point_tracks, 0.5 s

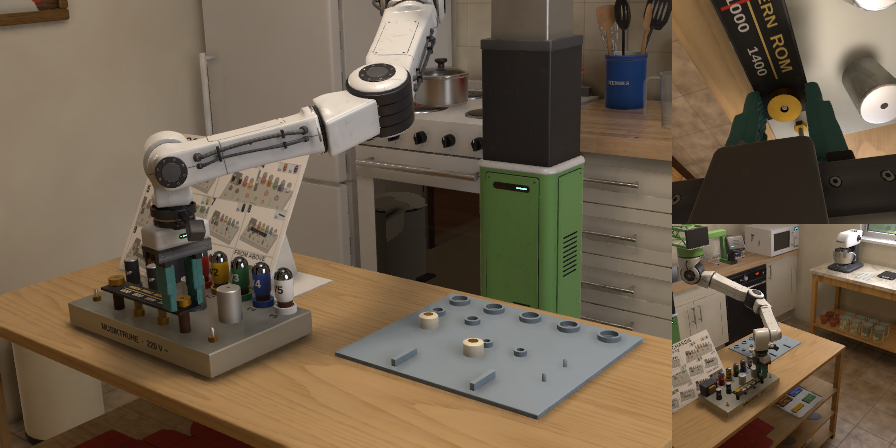R -240 116 1492, 5 96 27, 76 -22 62, 36. Base. Camera 608, -5 -96 -27
0: (174.0, 223.7, 1.459)
1: (165.9, 302.3, 1.475)
2: (196.5, 292.9, 1.509)
base: (0.000, 0.000, 0.000)

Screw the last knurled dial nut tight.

0: (174.1, 223.7, 1.459)
1: (183.9, 303.5, 1.466)
2: (179.1, 291.9, 1.518)
